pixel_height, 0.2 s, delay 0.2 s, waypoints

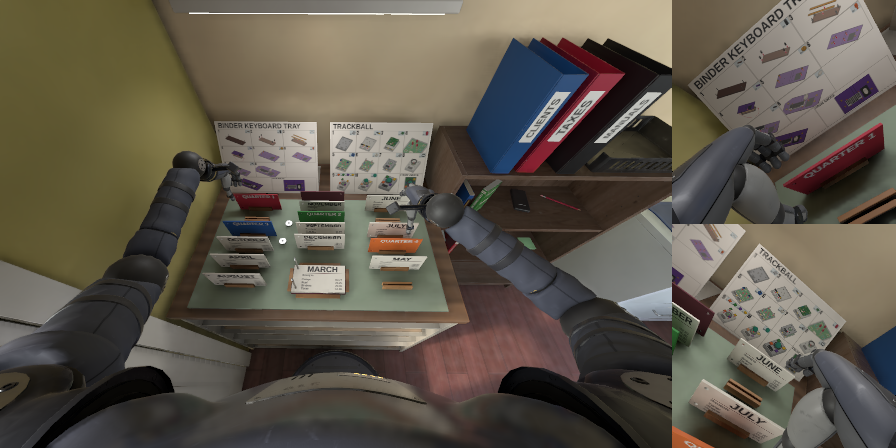R 216 541 435, 0 98 17, 2 -17 98, 96, tips 15 -20 119, 21 111 122, 4 113 122, -13 114 117, -28 110 98. L -363 586 573, 4 100 -1, -1 -1 -100, 55, tips 15 -7 124, 21 -78 125, 4 -76 125, -13 -77 122, -27 -77 109. Base. Head 0 54. Camera 716, 0 81 58, 100 0 0

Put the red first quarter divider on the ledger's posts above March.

R405211174t500501500i500503498m500500500r500499500l500501499 L237195086501500500472t500483500i500514500m500511500r500512500l500510500 B500500500 E501499
